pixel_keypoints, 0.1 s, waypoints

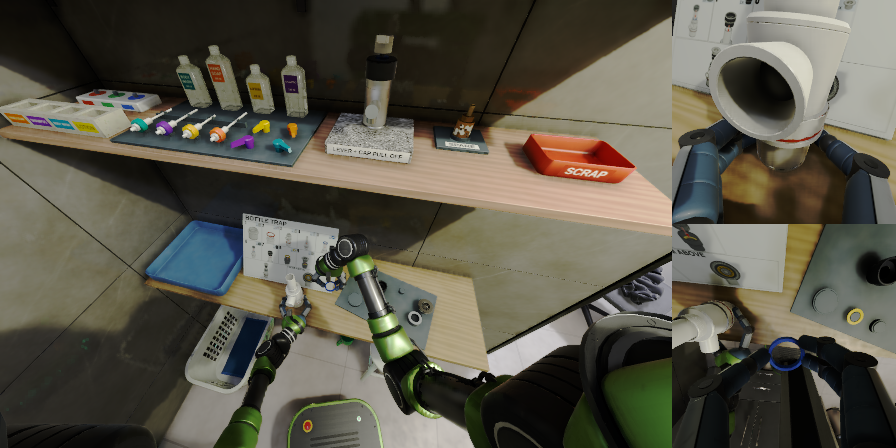R -22 218 805, 0 69 73, 100 2 -1, 31, tips 0 -23 144, 12 24 146, -12 26 146. L -168 316 945, -7 -56 82, 100 -5 5, 50, tips 0 34 145, 12 -33 146, -12 -34 146. Base. Camera 934, 0 -68 -73

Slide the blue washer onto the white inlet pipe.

R470549488469578490479579490t500527488i500476491m500474491 L457651501466610501453612502t500471491i500525492m500526493 B500500500
